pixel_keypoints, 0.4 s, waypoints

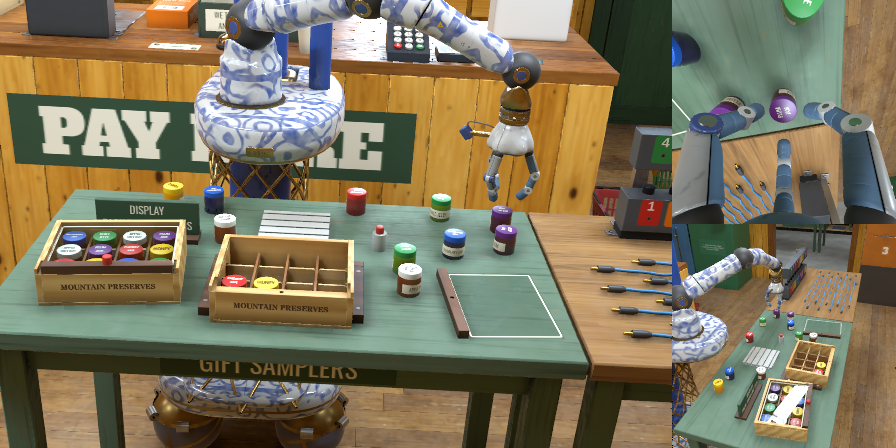R 343 -69 1730, -5 90 44, 69 -29 66, 52, tips 0 -34 146, 29 17 147, -30 17 147. Base. Camera 760, 4 -90 -43

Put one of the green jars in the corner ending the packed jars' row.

R673390507656478508674464506t500500500i498499500m502499500 B500500500
